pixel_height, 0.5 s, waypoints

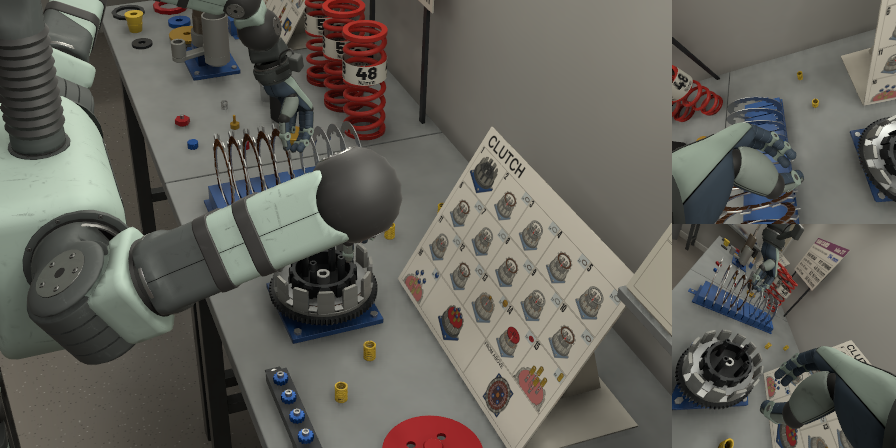R 19 861 1190, -8 98 17, 35 -13 93, 30, tips 13 18 104, 20 60 105, 5 61 105, -8 34 56. L -81 873 1496, -11 83 -55, -60 -50 -63, 13, tips 13 -26 104, 20 -52 105, 5 -52 105, -9 -34 55. Base. Camera 1054, -1 57 82, 100 1 0

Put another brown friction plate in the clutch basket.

R354244193t500500500i500500500m500500500r500501500 L282116199544544477501t500500500i500500500m500500500r500499499 B500500500
